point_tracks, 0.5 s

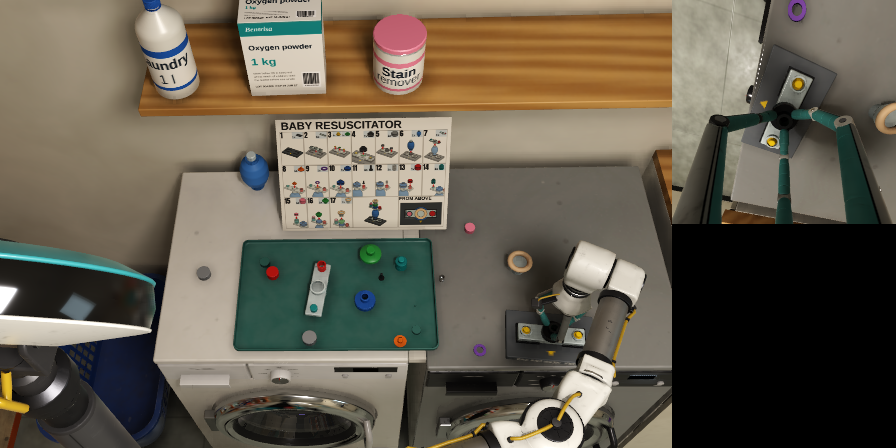R 493 233 1607, 4 54 84, 24 -82 51, 26, tips 0 -19 199, 18 10 200, -17 10 199. Base. Camera 1564, -4 -54 -84
0: (566.5, 303.2, 1.506)
1: (553.2, 336.0, 1.596)
2: (555.0, 317.5, 1.619)
3: (0.000, -0.019, 0.199)
4: (0.018, 0.010, 0.200)
5: (-0.017, 0.010, 0.199)
base: (0.000, 0.000, 0.000)

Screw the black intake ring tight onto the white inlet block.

0: (566.3, 303.4, 1.507)
1: (553.5, 338.8, 1.593)
2: (554.2, 315.3, 1.623)
3: (0.000, -0.026, 0.199)
4: (0.023, 0.013, 0.199)
5: (-0.022, 0.013, 0.199)
